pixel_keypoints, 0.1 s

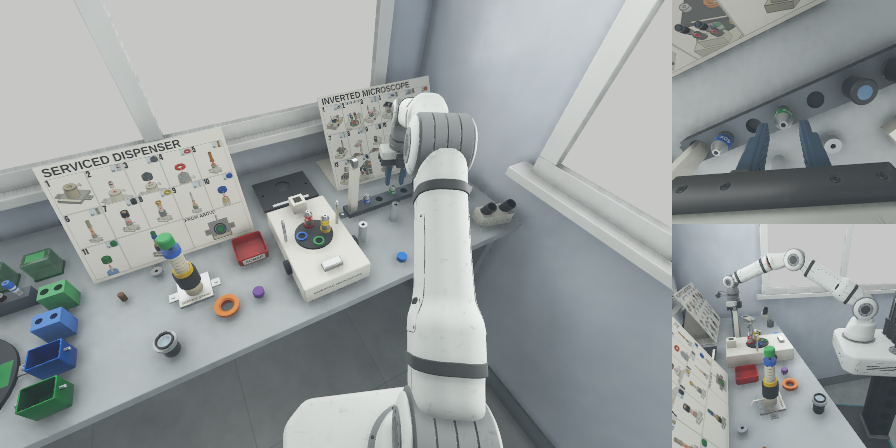R 183 -137 964, 0 70 71, 99 -8 8, 33. Base. Camera 1525, 0 -69 -72

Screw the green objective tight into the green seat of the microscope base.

R563385501549436501565434501 B500500500
